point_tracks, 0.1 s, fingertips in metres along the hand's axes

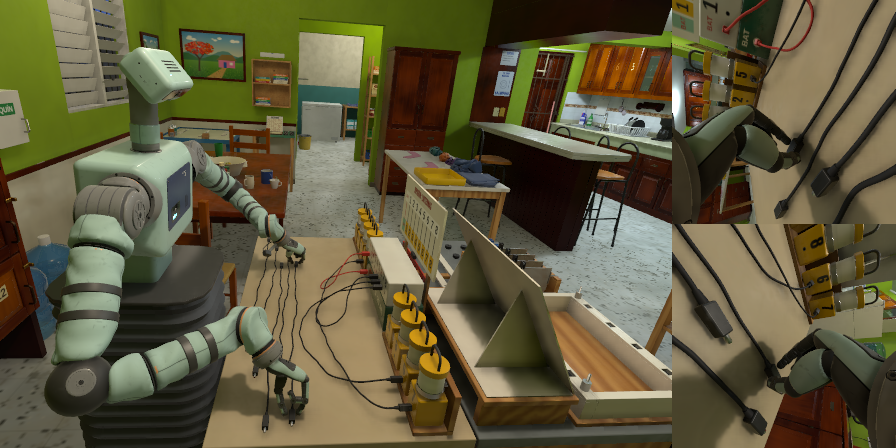R -92 388 785, -2 100 -6, 99 3 11, 7, tips 12 25 105, 13 54 105, 5 36 63. L -149 140 1398, -9 68 73, -100 -4 -9, 7, tips 12 -26 105, 13 -54 105, 5 -37 62. Base. Camera 676, 6 -93 -37
0: (292.7, 350.3, 0.792)
1: (284.3, 408.9, 0.784)
2: (297.5, 408.6, 0.787)
3 thumb: (0.012, 0.025, 0.105)
4 index: (0.013, 0.054, 0.105)
5 middle: (0.005, 0.036, 0.063)
10: (295.5, 239.8, 1.311)
11: (291.3, 260.6, 1.397)
12: (298.5, 260.8, 1.399)
13 thumb: (0.012, -0.026, 0.105)
14 index: (0.013, -0.054, 0.105)
15 middle: (0.005, -0.037, 0.062)
base: (0.000, 0.000, 0.000)

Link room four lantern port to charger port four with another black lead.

0: (292.5, 351.4, 0.793)
1: (285.6, 409.9, 0.785)
2: (295.8, 409.7, 0.788)
3 thumb: (0.012, 0.030, 0.105)
4 index: (0.013, 0.050, 0.105)
10: (295.4, 240.4, 1.311)
11: (292.2, 261.3, 1.398)
12: (297.7, 261.4, 1.399)
13 thumb: (0.012, -0.031, 0.105)
14 index: (0.013, -0.049, 0.105)
15 middle: (0.006, -0.037, 0.062)
